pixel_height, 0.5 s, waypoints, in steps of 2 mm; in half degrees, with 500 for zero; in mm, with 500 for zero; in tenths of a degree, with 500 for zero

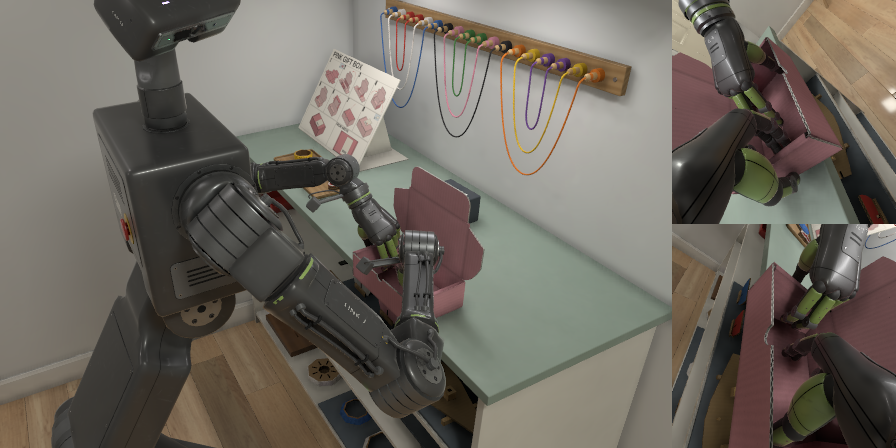R 144 780 1013, 16 99 5, -10 -3 99, 96, tips 15 -13 122, 24 102 126, 6 106 125, -10 40 66, -21 39 59. L 86 766 1132, 18 97 14, -57 -1 82, 29, tips 15 -27 124, 24 -72 125, 6 -71 125, -10 -42 62, -21 -39 57. Base. Camera 1614, -1 51 86, 100 2 0

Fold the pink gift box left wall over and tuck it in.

R409301409499500501491t505513503i500491502m500500500r500501500l500500500 L378258423498499500491t500496499i500505500m500504500r500501501l500500500 B500500500
